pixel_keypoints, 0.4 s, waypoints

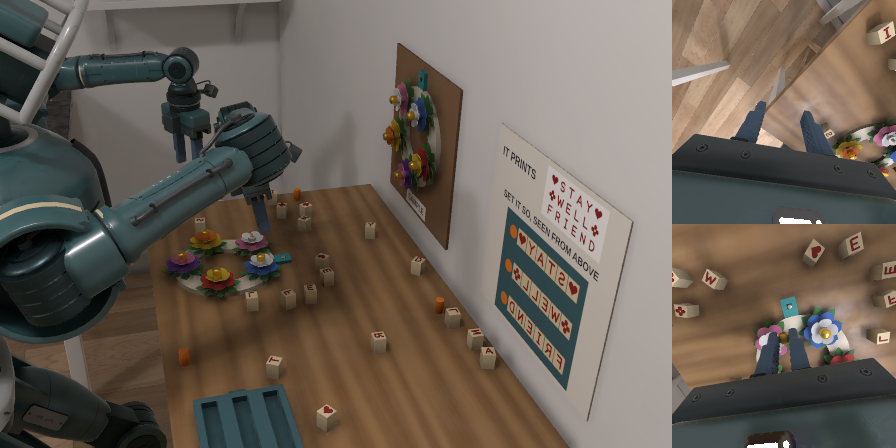R -138 -2 1411, 15 85 51, 26 46 -85, 15. L -313 -135 1601, -2 88 48, 71 35 -61, 49. Base. Camera 753, 1 -88 -48

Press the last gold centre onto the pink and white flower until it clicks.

R402410515415487513417498517 L349325500 B500500500
